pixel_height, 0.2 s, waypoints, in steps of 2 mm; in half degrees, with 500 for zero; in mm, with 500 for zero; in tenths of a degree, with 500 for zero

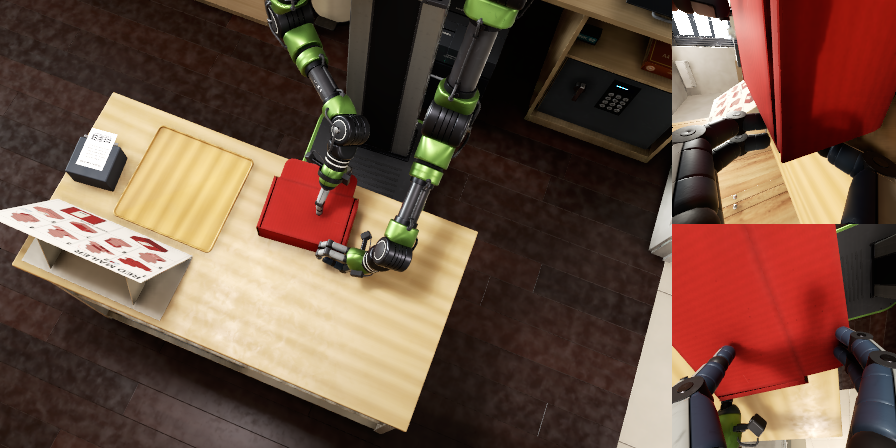R 11 1682 667, -2 100 -6, 52 6 85, 110, tips 0 -64 145, 12 63 147, -12 63 147. L -18 1725 503, -90 37 24, 33 92 -20, 25, tips 0 21 129, 12 -21 130, -12 -20 130. Base. Camera 2548, 1 95 32, 100 -1 0

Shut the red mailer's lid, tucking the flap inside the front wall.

R331191433498500501499t500500500i500500500m500500500 L319255411500500500498t500498500i500502500m500502500 B500500500
